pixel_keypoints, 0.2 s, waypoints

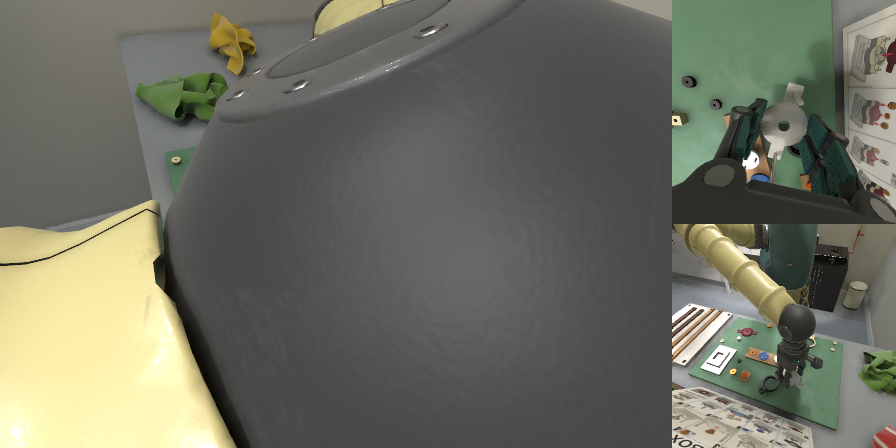R -19 -133 660, -12 59 80, 99 11 7, 54. Base. Camera 1361, 12 -59 -80

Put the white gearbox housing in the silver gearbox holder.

R508336449482411461516423451 B500500500
